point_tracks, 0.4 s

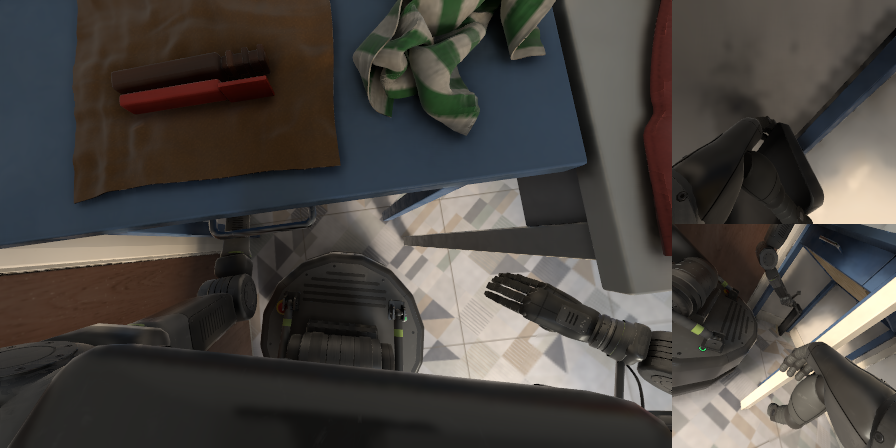R 375 168 504, -14 -2 99, -88 -46 -13, 50, tips 15 14 124, 21 79 125, 4 79 125, -13 79 122, -27 82 110. L -358 -281 707, 11 -92 38, 99 10 -4, 96, tips 16 26 116, 20 -117 117, 5 -115 120, -12 -114 118, -29 -110 98. Base. Head 5 55. Camera 970, -5 -8 -100
0: (562.9, 321.9, 0.385)
1: (513.7, 303.9, 0.509)
2: (489.5, 290.9, 0.500)
3: (0.015, 0.014, 0.124)
4: (0.021, 0.079, 0.125)
5: (0.004, 0.079, 0.125)
6: (-0.013, 0.079, 0.122)
7: (-0.027, 0.082, 0.110)
10: (209.4, 165.2, 0.662)
11: (239.4, 135.4, 0.705)
12: (203.7, 132.4, 0.710)
13: (0.016, 0.026, 0.116)
14: (0.020, -0.117, 0.117)
15: (0.005, -0.115, 0.120)
16: (-0.012, -0.114, 0.118)
17: (-0.029, -0.110, 0.098)
base: (0.000, 0.000, 0.000)
head: (0.087, 0.958)

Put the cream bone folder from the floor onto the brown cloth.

0: (562.9, 321.9, 0.386)
1: (513.7, 303.9, 0.509)
2: (489.5, 290.9, 0.500)
6: (-0.013, 0.080, 0.122)
10: (211.9, 172.1, 0.660)
11: (242.0, 142.0, 0.703)
12: (206.2, 139.0, 0.708)
13: (0.010, 0.008, 0.122)
14: (0.021, -0.095, 0.124)
15: (0.005, -0.102, 0.122)
16: (-0.011, -0.108, 0.120)
17: (-0.029, -0.111, 0.098)
